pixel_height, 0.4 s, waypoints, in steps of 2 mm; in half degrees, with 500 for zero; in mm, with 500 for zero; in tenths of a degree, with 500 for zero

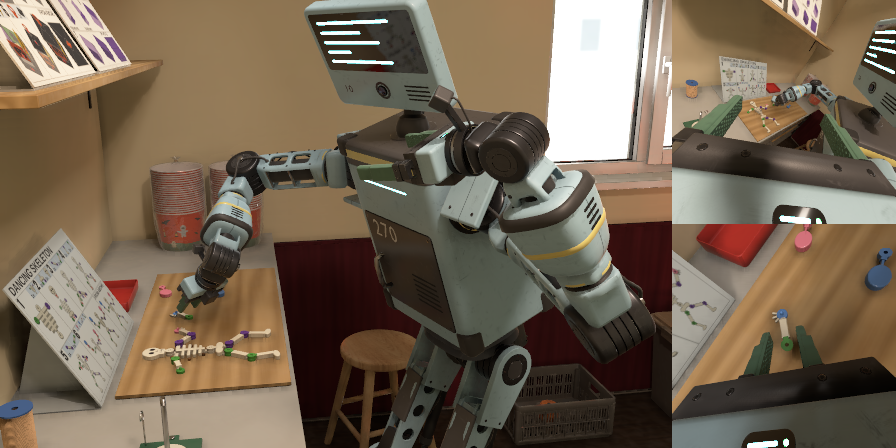R -388 655 1606, -52 72 45, 65 0 76, 33. L 79 174 1000, -70 16 70, 65 -27 71, 110. Base. Camera 1528, 0 27 96, 100 2 0

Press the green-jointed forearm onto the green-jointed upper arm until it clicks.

R183310426500500500500 L390155677
